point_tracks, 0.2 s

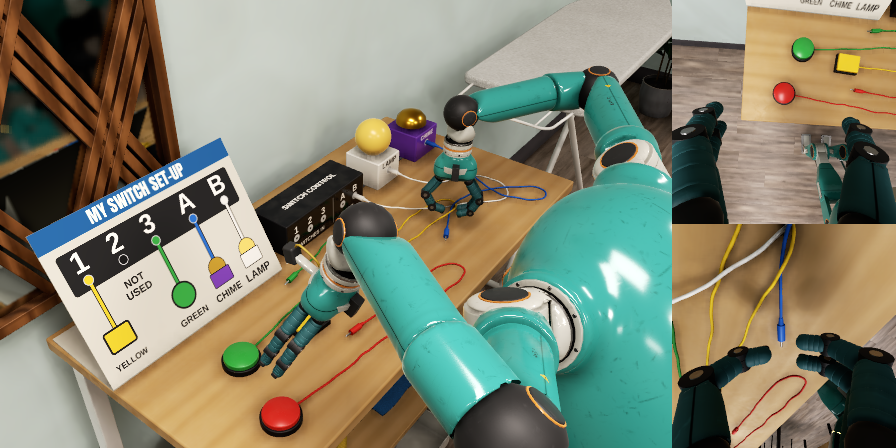R 251 -23 1523, -1 86 51, 99 9 -13, 24, tips 0 -21 129, 12 20 130, -12 20 131. L -39 151 975, -31 60 73, 60 -47 64, 126, tips 0 75 145, 12 -74 147, -12 -74 147. Base. Camera 1725, -1 -80 -60
0: (454.9, 163.0, 1.461)
1: (439.3, 211.6, 1.526)
2: (459.5, 213.4, 1.520)
3: (0.000, -0.021, 0.129)
4: (0.012, 0.020, 0.130)
5: (-0.012, 0.020, 0.131)
10: (333.8, 284.9, 0.887)
11: (338.5, 302.5, 1.022)
12: (272.8, 362.0, 0.928)
13: (0.000, 0.075, 0.145)
14: (0.012, -0.074, 0.147)
15: (-0.012, -0.074, 0.147)
base: (0.000, 0.000, 0.000)

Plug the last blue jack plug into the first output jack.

0: (453.6, 170.2, 1.474)
1: (438.4, 218.2, 1.538)
2: (458.4, 219.9, 1.532)
10: (333.8, 284.9, 0.887)
11: (338.5, 302.5, 1.022)
12: (272.7, 362.0, 0.928)
